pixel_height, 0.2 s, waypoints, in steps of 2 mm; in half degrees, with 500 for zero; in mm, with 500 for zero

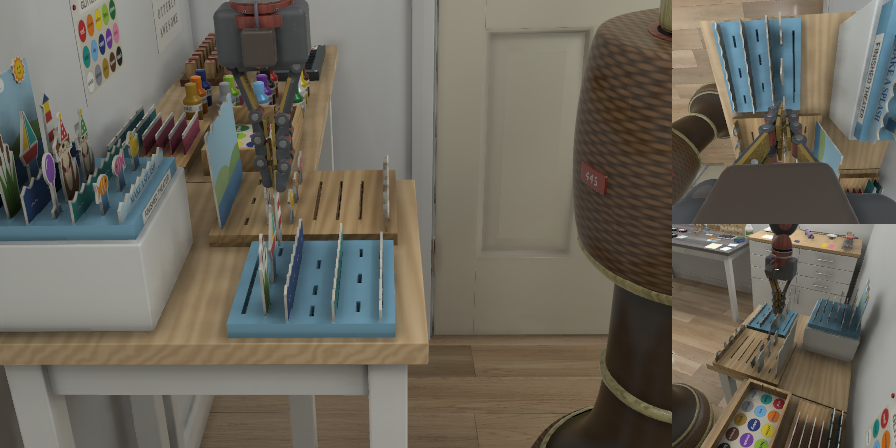R -80 346 858, 1 100 0, -100 1 5, 2. Camera 1261, -2 43 90, 100 4 0

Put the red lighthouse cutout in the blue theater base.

R274177454500500502498
